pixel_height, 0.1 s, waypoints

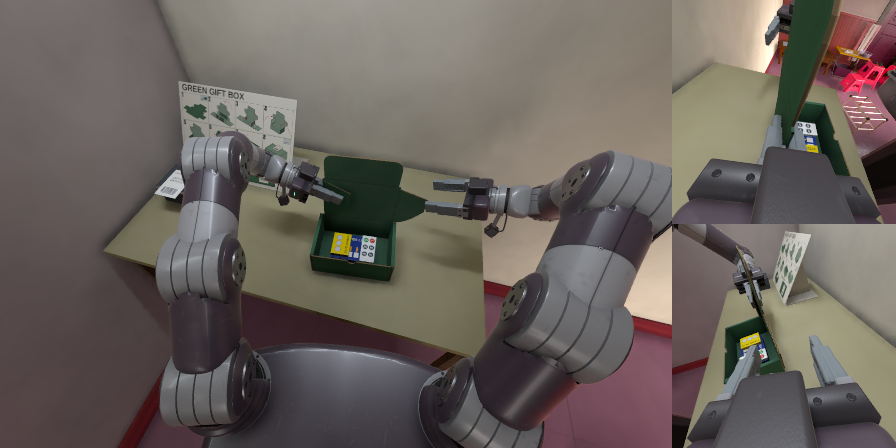R 244 508 472, -85 33 41, 43 0 90, 70. L 6 544 503, 92 34 -22, -23 -1 -97, 10. Base. Head 6 53. Camera 713, 0 80 60, 100 0 0

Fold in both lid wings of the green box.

R445197195500518500500 L337195169501499500490 B500500499 E498500
